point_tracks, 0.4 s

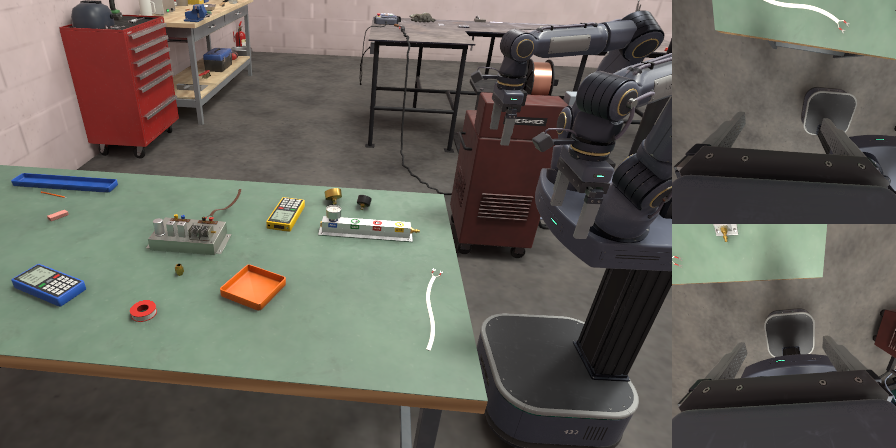R 440 -247 1278, -2 86 52, 5 -52 85, 110. L 435 -17 887, -2 86 52, 5 -52 85, 110. Base. Camera 697, 3 -86 -52
0: (508.1, 86.6, 1.216)
1: (504.9, 140.3, 1.223)
2: (493.0, 123.2, 1.334)
10: (586.8, 154.1, 0.825)
11: (555.6, 197.5, 0.943)
12: (581.4, 232.4, 0.832)
base: (0.000, 0.000, 0.000)

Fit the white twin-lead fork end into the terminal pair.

0: (508.6, 86.5, 1.216)
1: (505.4, 140.1, 1.222)
2: (493.5, 123.1, 1.333)
10: (587.6, 154.0, 0.824)
11: (556.3, 197.5, 0.942)
12: (582.2, 232.4, 0.831)
base: (0.062, -0.017, 0.092)
